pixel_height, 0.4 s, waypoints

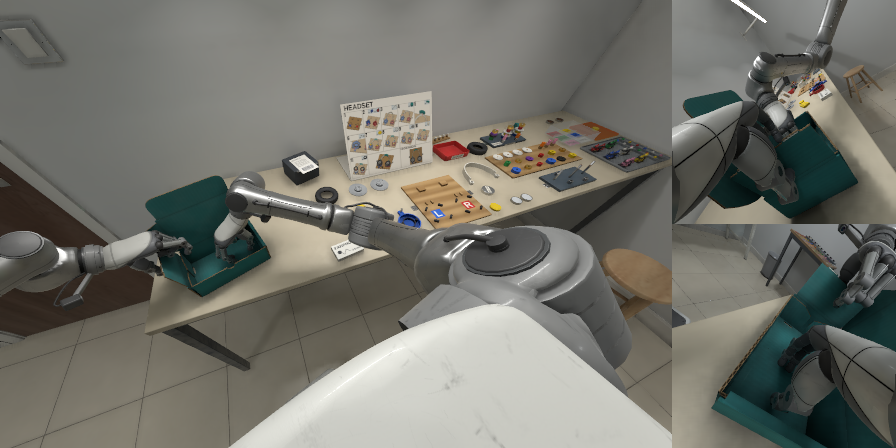R -302 607 395, 4 100 3, -79 5 -61, 42, tips 14 22 134, 25 81 135, 7 80 135, -11 44 72. L -413 521 316, 35 90 27, -71 44 -55, 28, tips 14 -19 123, 17 -80 123, 7 -47 80, -11 -44 72. Base. Camera 627, 0 76 65, 100 0 0

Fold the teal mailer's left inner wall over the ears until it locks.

R242253010502500498503t499500500i501505501m500501501r500500500 L183252124501500499493t502492499i500500500m500500500r500502499 B500500500
